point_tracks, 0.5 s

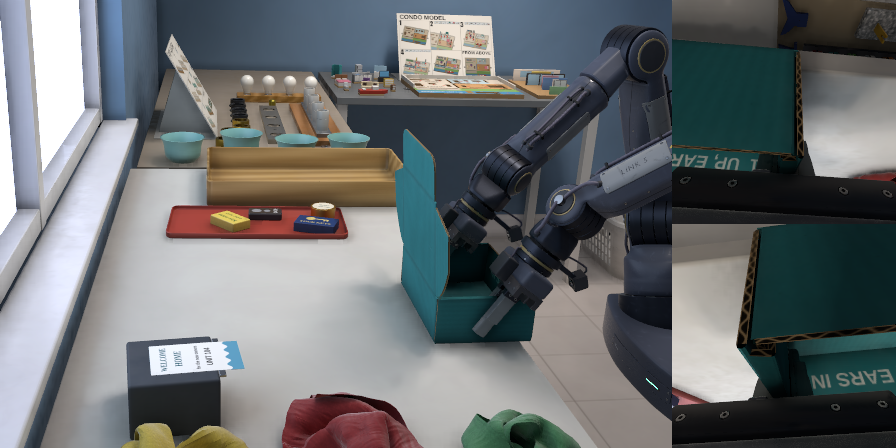R 163 79 1523, -61 77 18, 13 32 -94, 10. L 223 155 1313, -60 78 19, 14 33 -93, 9. Base. Camera 596, 4 -94 -33
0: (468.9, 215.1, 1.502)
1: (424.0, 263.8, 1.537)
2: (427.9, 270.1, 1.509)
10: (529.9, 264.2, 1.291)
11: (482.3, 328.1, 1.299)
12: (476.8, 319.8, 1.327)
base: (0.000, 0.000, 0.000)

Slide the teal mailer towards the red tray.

0: (468.4, 223.6, 1.507)
1: (423.3, 271.4, 1.544)
2: (426.9, 277.7, 1.516)
10: (531.3, 268.5, 1.289)
11: (482.0, 330.8, 1.300)
12: (477.4, 323.6, 1.323)
